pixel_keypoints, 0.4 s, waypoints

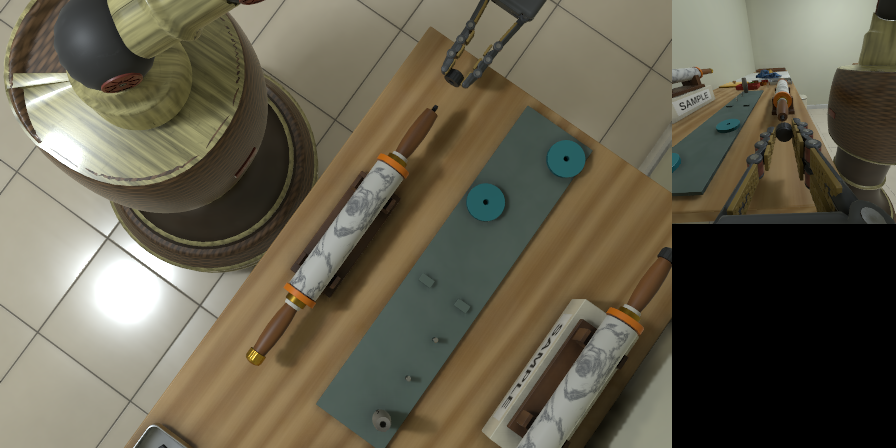R 198 -245 1308, -58 81 14, -81 -59 6, 26. Base. Camera 1352, -1 -9 -100

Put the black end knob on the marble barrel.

R665181501630286501610265500 B500500500
